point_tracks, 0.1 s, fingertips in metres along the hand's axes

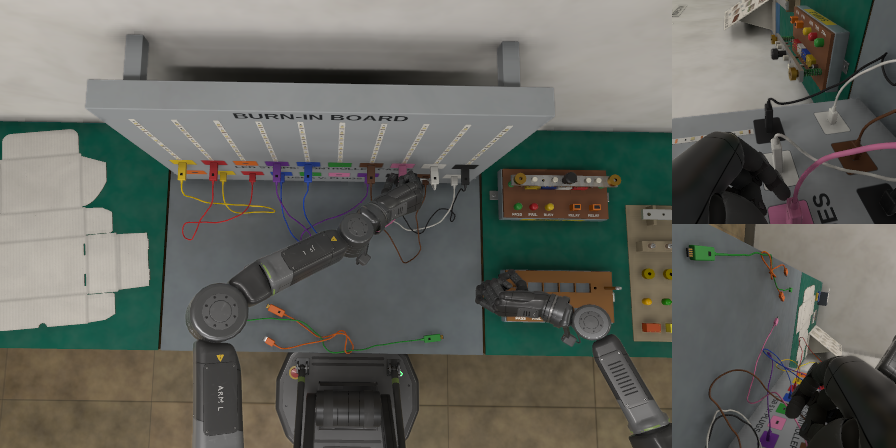R 347 119 1109, -34 -66 68, -91 41 -6, 16, tips 17 25 106, 17 69 108, 7 44 74, -10 40 66, -21 39 60. L 152 -103 1113, 7 -71 70, -100 -2 8, 17, tips 14 -25 124, 15 -70 125, 7 -43 69, -10 -41 61, -22 -40 55. Base. Camera 1275, 1 -13 -99
0: (520.8, 317.8, 1.028)
1: (496.4, 272.5, 1.110)
2: (481.9, 279.2, 1.108)
3 thumb: (0.017, 0.025, 0.106)
4 index: (0.017, 0.069, 0.108)
5 middle: (0.007, 0.044, 0.074)
6 ring: (-0.010, 0.040, 0.066)
7 little: (-0.021, 0.039, 0.060)
10: (403.8, 214.6, 1.029)
11: (394.1, 177.4, 1.115)
12: (410.4, 177.6, 1.112)
13 thumb: (0.014, -0.025, 0.124)
14 index: (0.015, -0.070, 0.125)
15 middle: (0.007, -0.043, 0.069)
16 ring: (-0.010, -0.041, 0.061)
17 little: (-0.022, -0.040, 0.055)
base: (0.000, 0.000, 0.000)

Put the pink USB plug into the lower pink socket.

0: (520.8, 317.7, 1.029)
1: (496.4, 272.4, 1.111)
2: (482.0, 279.2, 1.108)
6 ring: (-0.010, 0.040, 0.065)
7 little: (-0.021, 0.039, 0.061)
10: (403.5, 217.8, 1.024)
11: (393.9, 180.1, 1.109)
12: (410.1, 180.3, 1.106)
13 thumb: (0.015, -0.025, 0.124)
14 index: (0.015, -0.069, 0.125)
15 middle: (0.007, -0.044, 0.070)
16 ring: (-0.010, -0.040, 0.063)
17 little: (-0.021, -0.040, 0.056)
